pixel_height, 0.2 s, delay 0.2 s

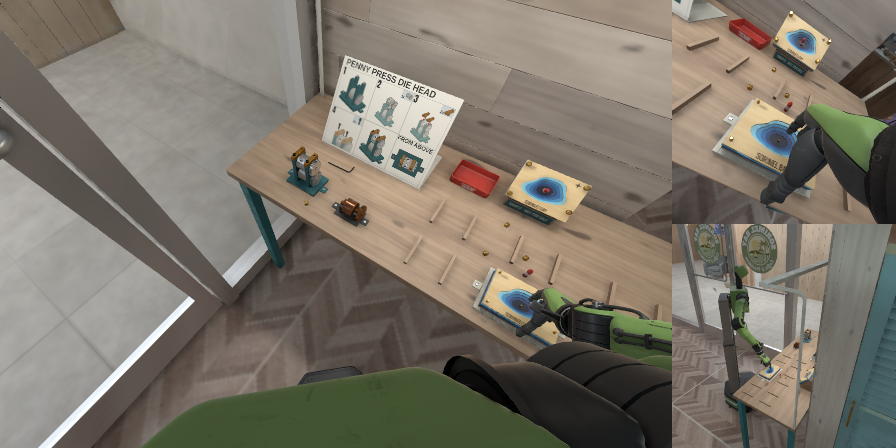R 464 708 182, -13 99 -7, 60 13 79, 64, tips 17 -6 124, 15 103 124, 6 43 74, -10 40 66. Base. Head -8 58. Camera 782, 0 85 53, 100 0 0

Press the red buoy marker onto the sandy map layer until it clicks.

R527313075501500501505t498498499i500501500m500500500r500500500 B500500500
